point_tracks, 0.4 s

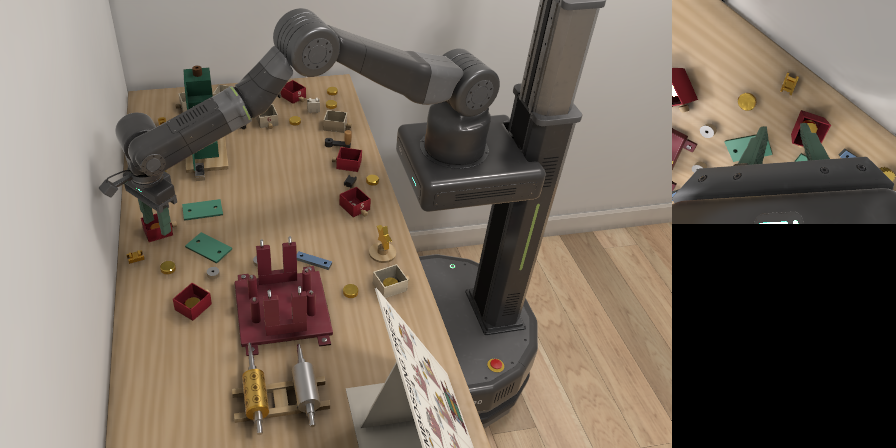R -383 -3 1521, -1 74 67, -77 -44 47, 46. Base. Camera 1097, 2 -74 -67
0: (146.7, 177.9, 1.441)
1: (166.1, 228.6, 1.506)
2: (146.1, 215.1, 1.537)
base: (0.000, 0.000, 0.000)

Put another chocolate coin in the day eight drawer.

0: (153.0, 200.7, 1.408)
1: (163.9, 255.3, 1.464)
2: (160.0, 234.3, 1.511)
